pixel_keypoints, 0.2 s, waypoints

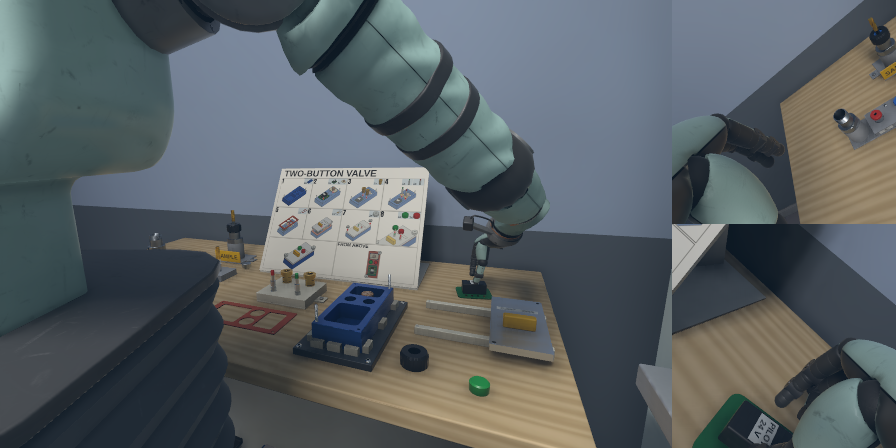R 299 110 777, -19 95 25, 20 -21 96, 20, tips 13 17 104, 13 63 105, 5 37 63. L -608 -144 736, 3 98 21, -10 21 -97, 81, tips 13 10 103, 18 -89 104, 3 -90 105. Base. Camera 321, -3 -98 -21

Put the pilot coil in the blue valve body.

R652505504638589500634577507t500500500i500500500m500500500 L191301500180394500224393500 B500500500
